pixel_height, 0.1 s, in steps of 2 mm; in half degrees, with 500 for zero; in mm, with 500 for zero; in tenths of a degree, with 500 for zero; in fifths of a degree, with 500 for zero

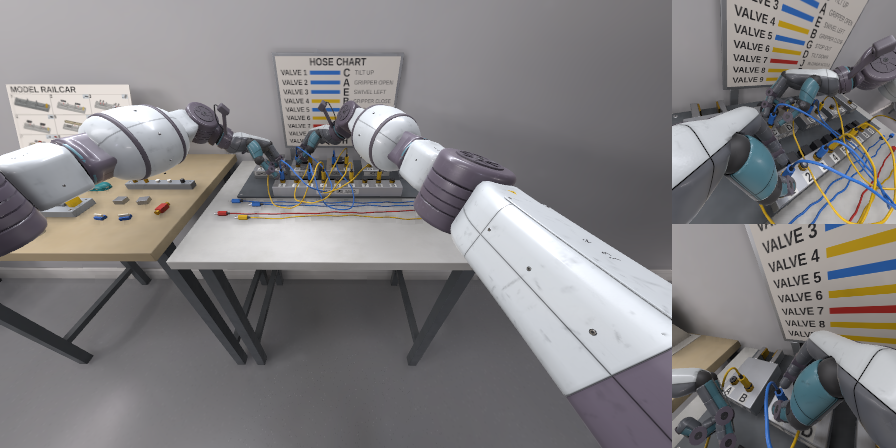R -136 348 796, -68 70 -22, -23 8 97, 10, tips 22 36 153, 23 79 155, 9 54 93. L -189 346 680, 62 69 -37, -36 -17 -92, 10, tips 21 -37 153, 23 -79 155, 9 -54 92. Base. Head 0 40. Camera 1272, 0 64 77, 100 0 0

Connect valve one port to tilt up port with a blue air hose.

R302151474504500500499t500501500i500500500m500500500 L274164473500500500499t500500500i500501500m500500501 B500500500
